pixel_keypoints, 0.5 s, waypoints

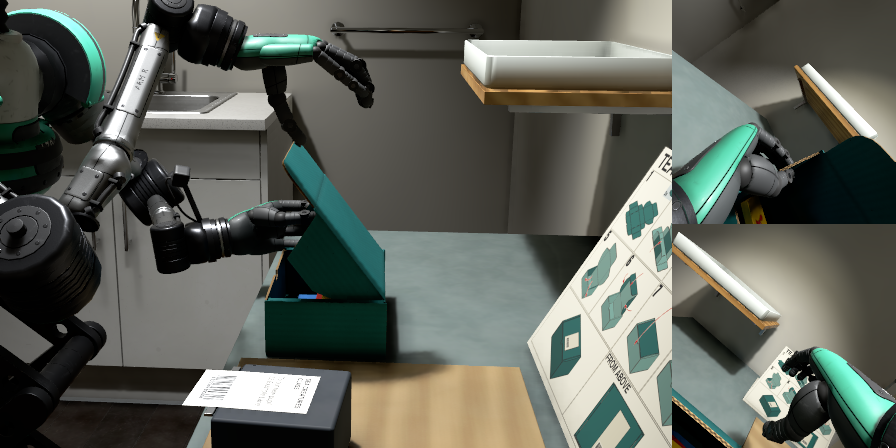R -7 -131 1039, 50 82 28, 86 -52 -1, 75, tips 15 2 124, 21 92 125, 4 92 125, -13 93 121, -28 93 108. L -25 -13 1255, 91 -3 -42, -40 25 -88, 0, tips 15 -40 124, 21 -54 125, 4 -55 125, -12 -55 121, -28 -52 109. Base. Camera 1245, 1 -97 -26

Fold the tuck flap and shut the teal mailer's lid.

R437217601469357598523288590t500500500i500500500m500500500r500500500l500501500 L412489500478489498485483502t502485495i499507497m500506498r500504498l500500500 B500500500
